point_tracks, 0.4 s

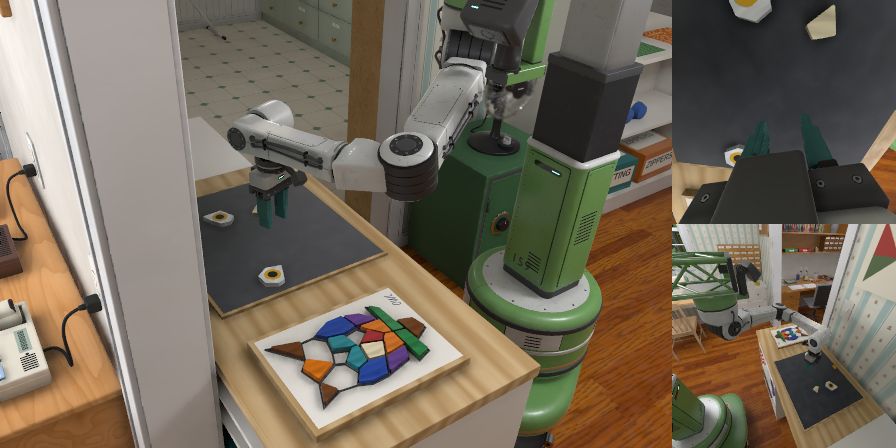R -137 -16 1375, -2 84 54, 57 -43 69, 42. Base. Camera 818, 3 -84 -55
0: (270.7, 167.1, 1.310)
1: (263.1, 221.9, 1.353)
2: (281.5, 209.8, 1.397)
base: (0.000, 0.000, 0.000)

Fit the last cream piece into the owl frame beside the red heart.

0: (256.5, 150.0, 1.394)
1: (249.8, 202.2, 1.437)
2: (266.9, 191.0, 1.482)
